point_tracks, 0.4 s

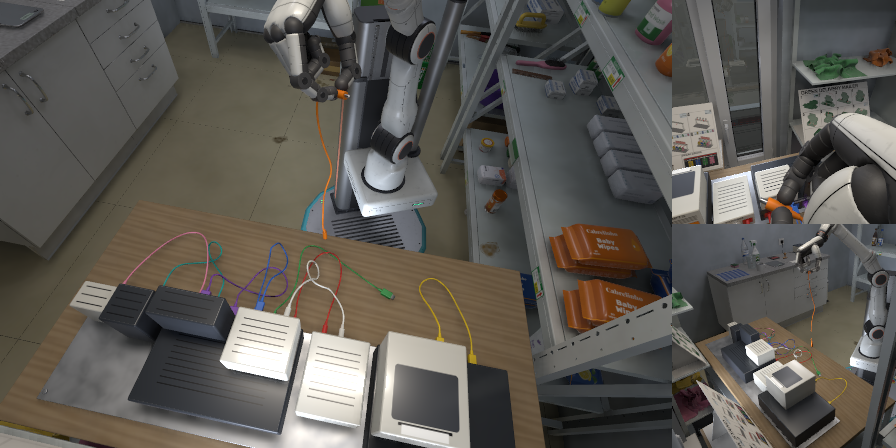R 1 -196 515, 33 80 50, -71 56 -43, 0, tips 25 52 155, 27 77 157, 9 65 88, -14 62 79, -31 60 72. Base. Camera 810, 5 -57 -82
0: (306.3, 10.7, 0.455)
1: (339.9, 94.6, 0.519)
2: (330.8, 99.8, 0.510)
3: (0.025, 0.052, 0.155)
4: (0.027, 0.077, 0.157)
5: (0.009, 0.065, 0.088)
6: (-0.014, 0.062, 0.079)
7: (-0.031, 0.060, 0.072)
base: (0.000, 0.000, 0.000)

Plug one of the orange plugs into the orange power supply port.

0: (306.3, 10.6, 0.454)
1: (339.8, 94.6, 0.519)
2: (330.8, 99.7, 0.510)
3: (0.027, 0.062, 0.149)
4: (0.028, 0.068, 0.152)
5: (0.009, 0.064, 0.088)
6: (-0.015, 0.062, 0.078)
7: (-0.031, 0.059, 0.072)
